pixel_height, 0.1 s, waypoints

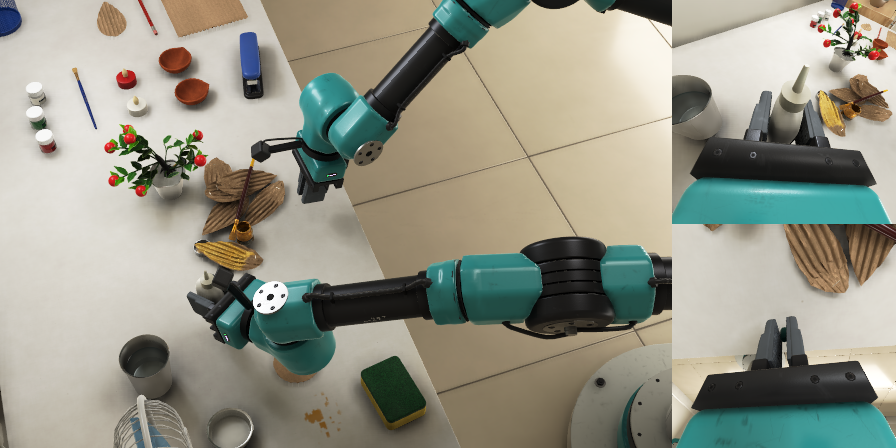R -74 1272 1057, -21 97 -9, -38 0 93, 10. L -225 1230 823, -78 26 57, 59 0 80, 31. Camera 1331, -2 79 61, 100 3 0

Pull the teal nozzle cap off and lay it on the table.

R311199035500501500490 L198303088500497500498
